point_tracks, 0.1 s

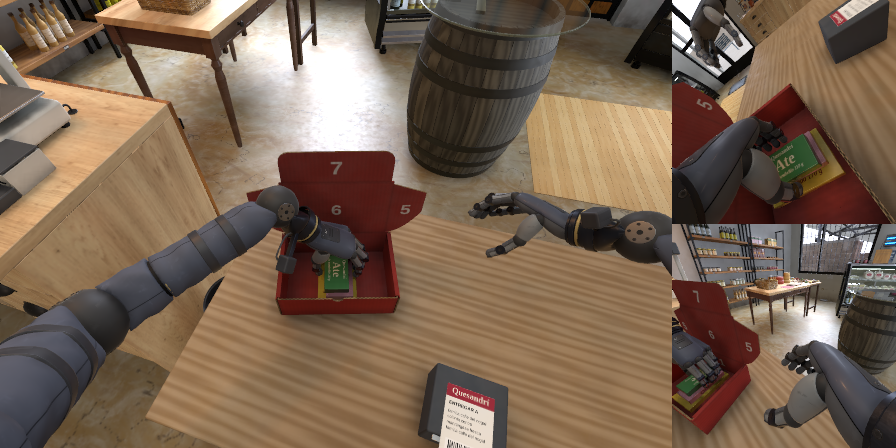R 281 13 622, -63 45 63, -14 -86 48, 70, tips 15 4 125, 20 89 125, 4 89 126, -13 90 122, -27 92 108. L 4 101 713, 0 62 79, -100 2 -1, 64, tips 15 -7 124, 21 -86 126, 4 -86 125, -13 -87 122, -27 -89 109. Base. Head 0 52. Camera 1479, 0 -61 -79
0: (549.8, 198.1, 0.546)
1: (492.5, 251.6, 0.600)
2: (475.4, 209.8, 0.644)
3: (0.015, 0.004, 0.125)
4: (0.020, 0.089, 0.125)
5: (0.004, 0.089, 0.126)
6: (-0.013, 0.090, 0.122)
7: (-0.027, 0.092, 0.108)
10: (337.1, 237.2, 0.619)
11: (317.4, 269.8, 0.713)
12: (356.3, 269.2, 0.714)
13: (0.015, -0.007, 0.124)
14: (0.021, -0.086, 0.126)
15: (0.004, -0.086, 0.125)
16: (-0.013, -0.087, 0.122)
17: (-0.027, -0.089, 0.109)
base: (0.000, 0.000, 0.000)
head: (-0.001, 0.909)

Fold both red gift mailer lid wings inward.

0: (549.1, 197.5, 0.543)
1: (490.7, 251.9, 0.589)
2: (472.0, 209.7, 0.633)
10: (337.1, 237.2, 0.619)
11: (317.3, 269.8, 0.713)
12: (356.4, 269.2, 0.714)
15: (0.004, -0.087, 0.125)
17: (-0.027, -0.088, 0.109)
head: (0.002, 0.908)
